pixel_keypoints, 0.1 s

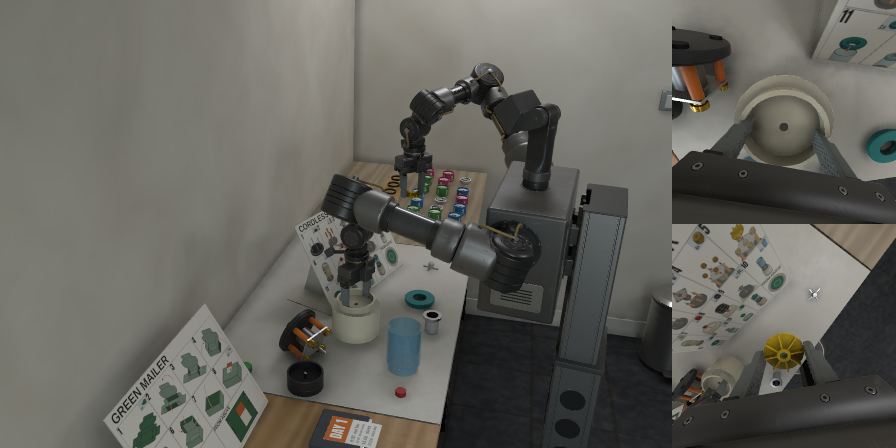R 238 -101 2070, 0 91 42, 89 -19 42, 53. L 57 214 1875, 0 91 42, 65 -31 69, 81. Base. Camera 1092, 0 -91 -42

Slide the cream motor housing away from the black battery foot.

R576396500566453501583447499 L530553508543596513515622502 B500500500
